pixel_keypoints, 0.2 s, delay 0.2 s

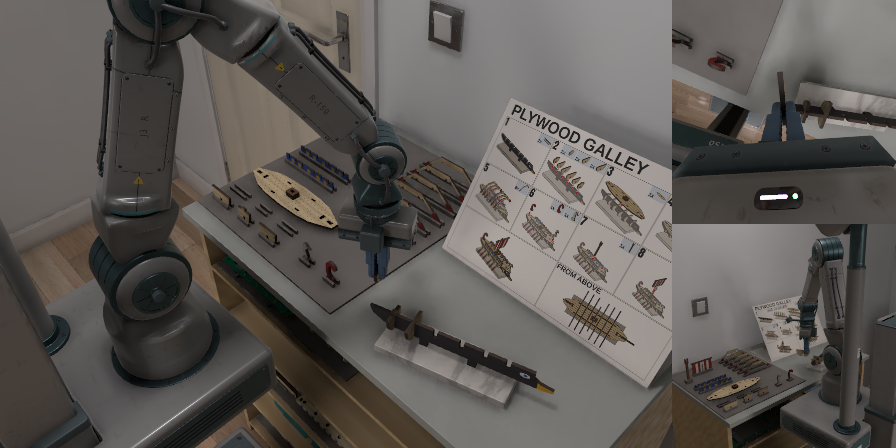R 67 72 1030, 5 76 65, 95 16 -25, 5. Base. Camera 840, -5 -76 -65

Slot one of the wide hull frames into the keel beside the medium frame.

R585528434577614440589621438 B500500500
